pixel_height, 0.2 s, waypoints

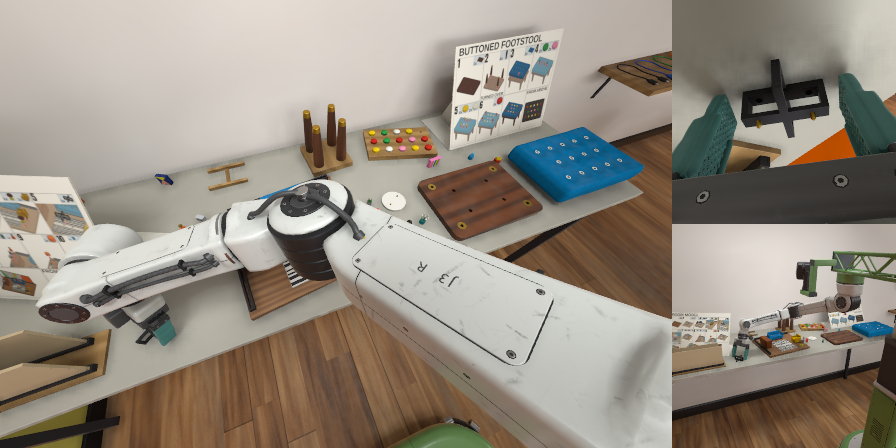R -392 535 84, -17 93 -31, 87 0 -48, 81. Base. Head -20 57. Camera 559, 0 84 54, 100 0 0

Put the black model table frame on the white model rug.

R152325024500500500476 B500500500
